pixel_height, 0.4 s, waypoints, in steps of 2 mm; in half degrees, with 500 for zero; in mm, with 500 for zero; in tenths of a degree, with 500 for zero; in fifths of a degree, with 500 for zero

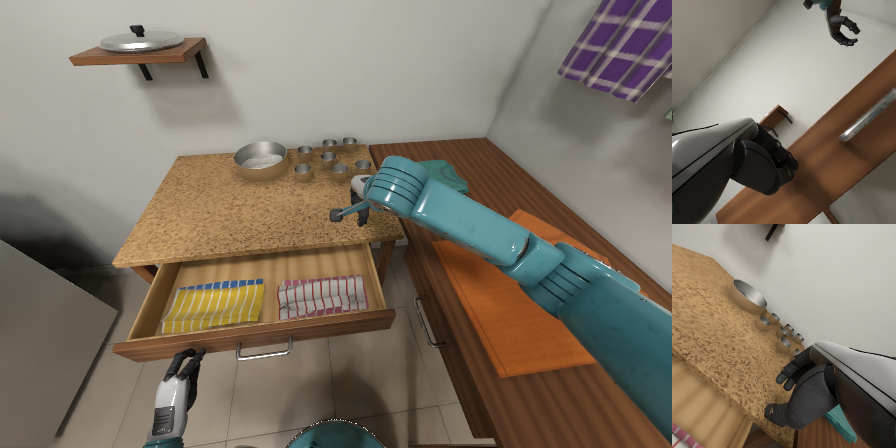R 54 383 392, -2 99 15, -12 -15 98, 31, tips 15 24 124, 21 70 126, 4 70 125. L -307 583 141, -11 49 86, 7 87 -49, 0, tips 13 -44 121, 23 -50 126, 3 -51 126. Base. Head 0 47. Camera 1307, 0 73 68, 100 0 0

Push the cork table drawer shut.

R358213462500500500501t500501500i500500500m500500500 L198350361t500491496i498507496m501504498 B500500500 E500501
